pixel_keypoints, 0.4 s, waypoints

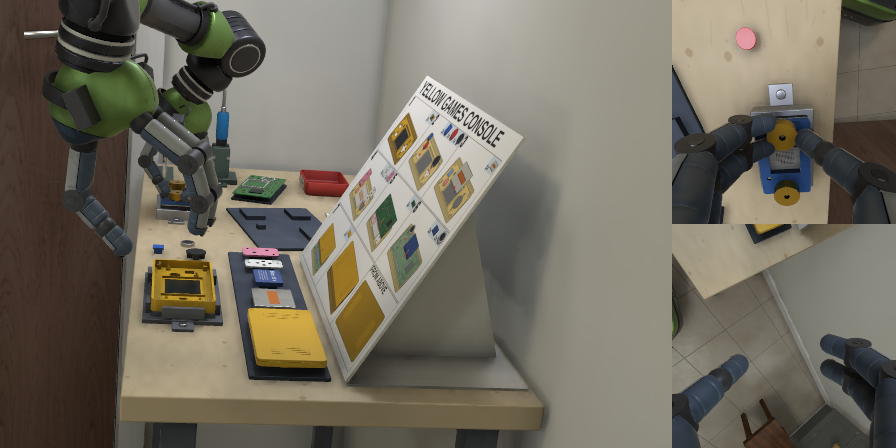R -149 2 921, 36 90 25, 91 -29 -30, 59, tips 0 -38 145, 12 38 147, -12 38 147. L -238 -52 1647, -9 96 26, -100 -9 -1, 15, tips 0 18 144, 12 -15 146, -12 -14 146. Base. Camera 443, 9 -96 -26

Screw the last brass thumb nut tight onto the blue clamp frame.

R264304501281523501366480500t500500500i500501500m500501500 L344330499329451491352447507t500504500i500497500m500498500 B500500500
